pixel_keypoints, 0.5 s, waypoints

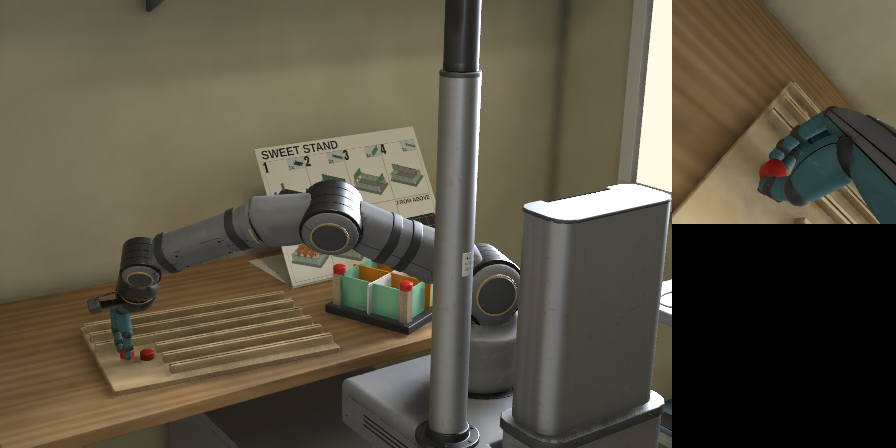R -356 210 1670, 0 95 30, -42 -28 86, 18, tips 13 22 105, 18 51 106, 3 52 105. Base. Camera 1597, 0 -95 -30

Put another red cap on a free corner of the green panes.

R284558494290662499287654491t501511497i499491497m500497499 B500500500
